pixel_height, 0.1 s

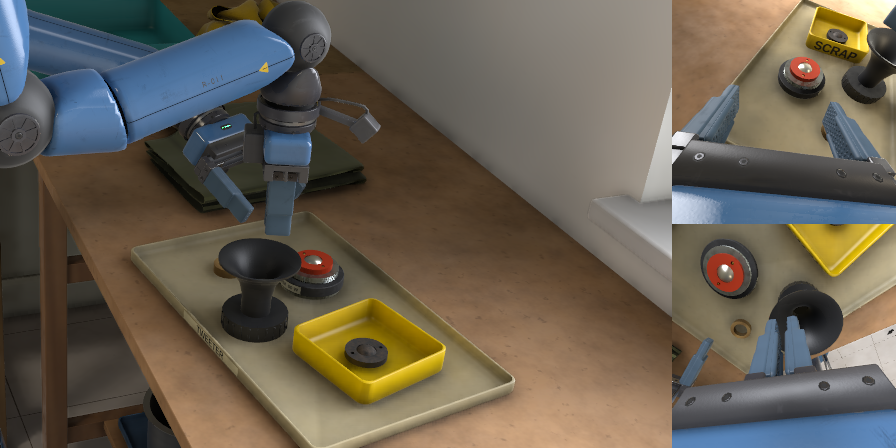R 0 602 1128, 0 100 0, 9 0 -100, 10. L -14 660 1299, 70 46 -55, -62 0 -78, 94. Base. Camera 736, 5 47 88, 99 -11 0

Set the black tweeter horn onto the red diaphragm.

R263229132500487500490 L269213067500500500500 B500500500
